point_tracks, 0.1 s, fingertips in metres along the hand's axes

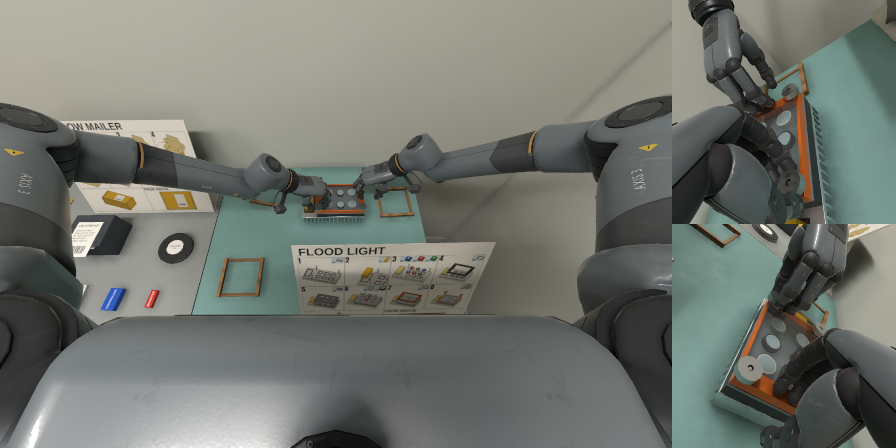R 110 -96 740, -2 46 89, -99 -15 6, 32, tips 17 23 123, 26 71 124, 6 71 124, -13 40 67. L -58 -60 719, 5 45 89, -93 34 -12, 16, tips 17 -31 123, 25 -65 125, 6 -61 124, -14 -43 56. Base. Head 0 62. Camera 689, 0 -47 -88
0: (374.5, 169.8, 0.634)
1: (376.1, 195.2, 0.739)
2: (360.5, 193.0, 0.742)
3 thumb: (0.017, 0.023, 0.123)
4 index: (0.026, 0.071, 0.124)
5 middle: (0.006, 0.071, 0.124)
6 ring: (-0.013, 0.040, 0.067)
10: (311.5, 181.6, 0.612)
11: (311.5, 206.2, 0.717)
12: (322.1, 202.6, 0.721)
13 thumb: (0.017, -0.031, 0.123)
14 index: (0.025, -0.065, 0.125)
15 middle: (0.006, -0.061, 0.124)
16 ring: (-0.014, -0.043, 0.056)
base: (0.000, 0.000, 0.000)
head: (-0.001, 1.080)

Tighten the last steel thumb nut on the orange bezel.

0: (373.7, 172.7, 0.643)
1: (376.7, 197.3, 0.748)
2: (360.0, 195.2, 0.752)
4 index: (0.027, 0.079, 0.127)
6 ring: (-0.014, 0.040, 0.067)
10: (311.4, 181.0, 0.613)
11: (313.6, 204.8, 0.719)
12: (320.1, 203.6, 0.720)
13 thumb: (0.020, -0.053, 0.115)
14 index: (0.024, -0.049, 0.120)
15 middle: (0.006, -0.054, 0.121)
16 ring: (-0.013, -0.043, 0.056)
base: (0.000, 0.000, 0.001)
head: (-0.002, 1.079)
